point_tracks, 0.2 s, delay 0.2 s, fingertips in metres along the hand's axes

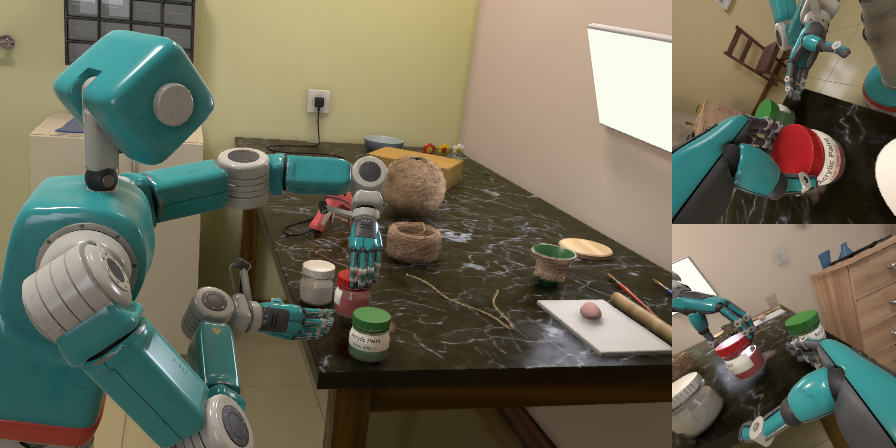R -48 126 1041, 36 -3 93, 91 20 -35, 63, tips 10 -13 78, 14 76 78, 3 76 79, -8 76 77, -18 75 63. L 30 84 1104, -9 95 29, -1 -30 96, 48, tips 11 -3 83, 14 -61 83, 2 -61 83, -8 -56 80, -18 -57 72. Camera 476, 9 -95 -29
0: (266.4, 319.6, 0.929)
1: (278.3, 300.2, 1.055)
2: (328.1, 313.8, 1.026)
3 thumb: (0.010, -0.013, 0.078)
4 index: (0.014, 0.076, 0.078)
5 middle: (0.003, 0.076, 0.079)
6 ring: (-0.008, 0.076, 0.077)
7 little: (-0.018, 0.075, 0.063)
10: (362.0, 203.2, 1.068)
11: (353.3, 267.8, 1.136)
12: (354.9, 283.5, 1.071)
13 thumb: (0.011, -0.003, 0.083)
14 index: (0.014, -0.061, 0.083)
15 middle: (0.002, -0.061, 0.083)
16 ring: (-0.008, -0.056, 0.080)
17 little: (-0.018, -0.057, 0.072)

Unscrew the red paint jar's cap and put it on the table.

0: (275.5, 322.4, 0.940)
1: (286.2, 302.9, 1.066)
2: (335.7, 316.4, 1.037)
3 thumb: (0.009, -0.014, 0.078)
10: (338.7, 210.7, 1.052)
11: (339.4, 279.1, 1.109)
12: (322.9, 288.9, 1.064)
13 thumb: (0.013, -0.041, 0.072)
14 index: (0.013, -0.039, 0.080)
15 middle: (0.003, -0.048, 0.081)
16 ring: (-0.007, -0.050, 0.080)
17 little: (-0.018, -0.058, 0.072)
